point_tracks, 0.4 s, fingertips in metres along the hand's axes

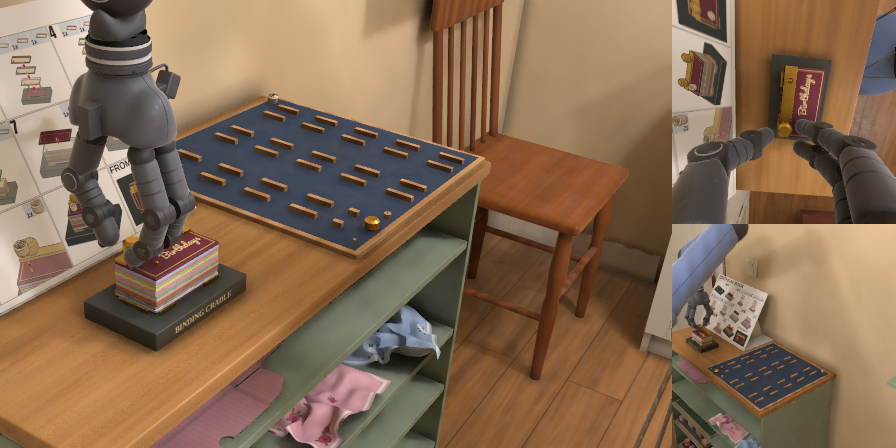R -213 12 918, -7 88 46, 86 29 -42, 26, tips 0 -25 176, 15 24 178, -15 24 178. Camera 1346, 7 -88 -46
0: (120.7, 124.3, 0.862)
1: (108.0, 228.0, 0.928)
2: (142.7, 241.4, 0.909)
3 thumb: (0.000, -0.025, 0.176)
4 index: (0.015, 0.024, 0.178)
5 middle: (-0.015, 0.024, 0.178)

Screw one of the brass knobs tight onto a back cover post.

0: (126.4, 124.6, 0.862)
1: (107.2, 237.3, 0.910)
2: (153.1, 233.4, 0.924)
5 middle: (-0.015, 0.023, 0.178)
